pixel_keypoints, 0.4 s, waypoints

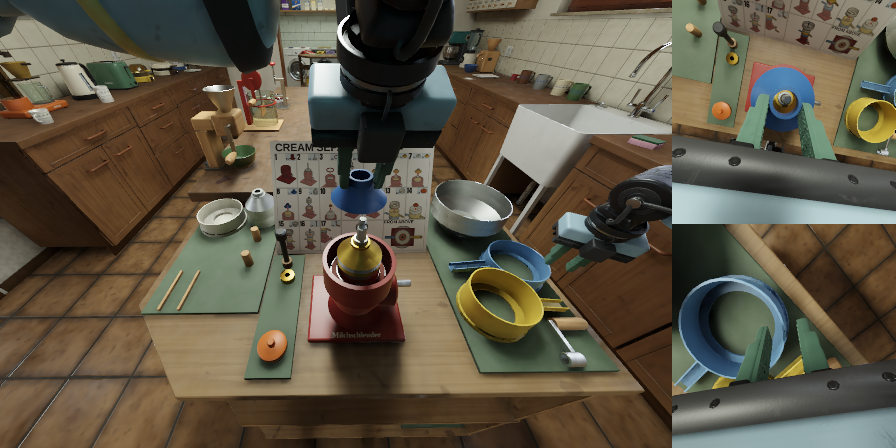R 502 85 500, 10 63 77, 86 33 -38, 28. L 32 -59 281, -2 43 90, 100 0 2, 32. Base. Head 0 42. Camera 1288, 0 -74 -67

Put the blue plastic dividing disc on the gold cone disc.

R767506501 L544392696543482624511482626 B500500500
